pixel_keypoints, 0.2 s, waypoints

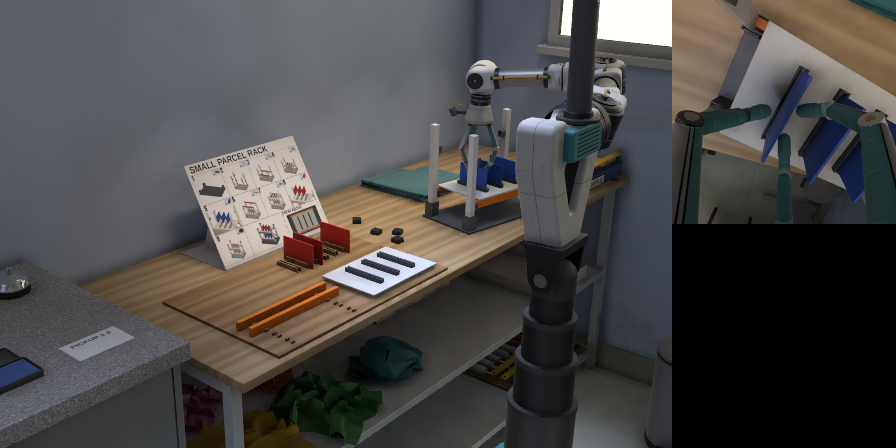R 424 -169 2640, -2 93 37, 81 -20 56, 33, tips 0 -23 199, 20 11 199, -20 12 200. Base. Camera 945, 0 -93 -36

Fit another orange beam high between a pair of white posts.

R640357499629416498644410500t500501500i500500500m500500500 B500500500
